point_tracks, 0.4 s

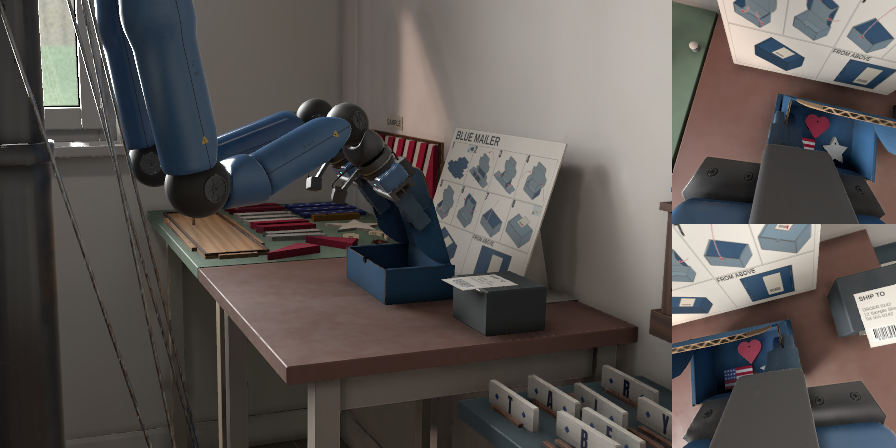R 151 -6 1594, 59 74 32, 28 18 -94, 2. L 90 -38 1773, 58 74 34, 35 16 -93, 2. Base. Camera 427, 0 -98 -18
0: (380.4, 169.0, 1.556)
1: (416.5, 218.4, 1.604)
2: (421.0, 220.5, 1.584)
10: (345.7, 158.4, 1.732)
11: (382.1, 204.9, 1.763)
12: (377.8, 203.4, 1.783)
base: (0.000, 0.000, 0.000)

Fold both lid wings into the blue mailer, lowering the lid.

0: (358.0, 194.4, 1.552)
1: (406.5, 230.4, 1.602)
2: (410.4, 232.8, 1.583)
10: (325.5, 181.3, 1.726)
11: (372.8, 215.4, 1.762)
12: (368.8, 214.1, 1.780)
